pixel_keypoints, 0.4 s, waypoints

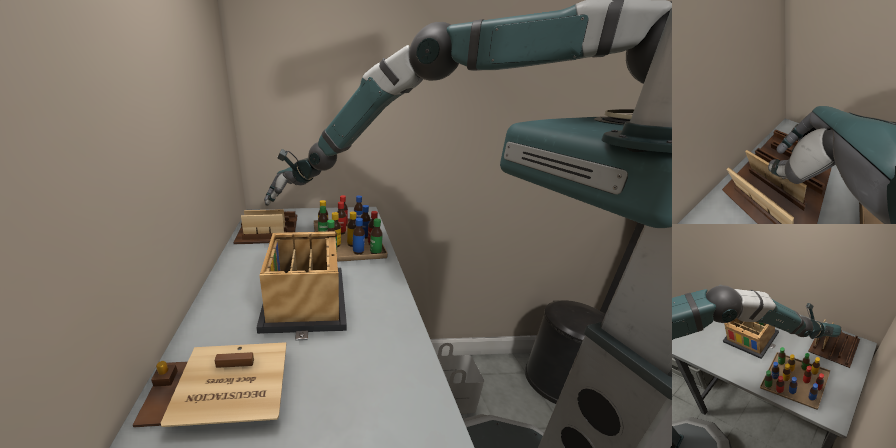R -206 -75 967, -63 76 16, -26 -40 88, 6, tips 15 32 124, 15 62 126, 7 44 74. Base. Camera 1254, -1 -91 -42

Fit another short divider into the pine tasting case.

R456416505432463509431460501t500501500i500499500m500500499 B500500500
